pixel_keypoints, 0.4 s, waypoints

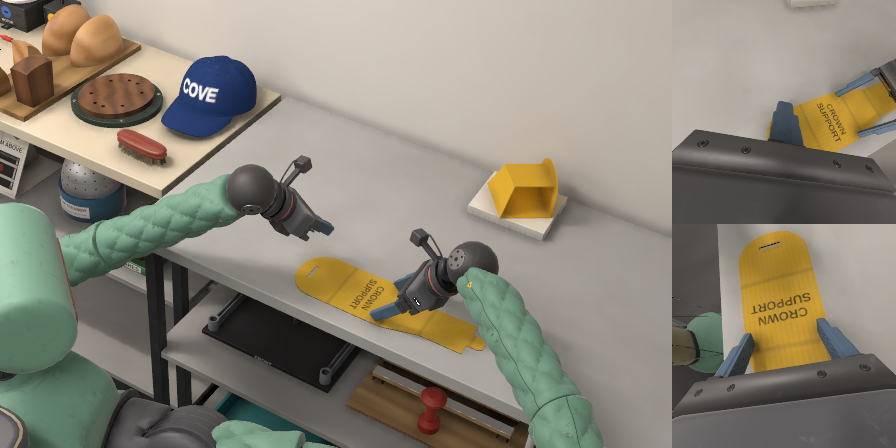R 100 140 1819, -65 32 69, 49 -52 70, 87. L -20 7 1857, 62 32 72, 47 57 -67, 0. Camera 1256, 7 -78 -63

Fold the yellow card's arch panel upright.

R597586501538638502564589501 L420496510460538511455528511
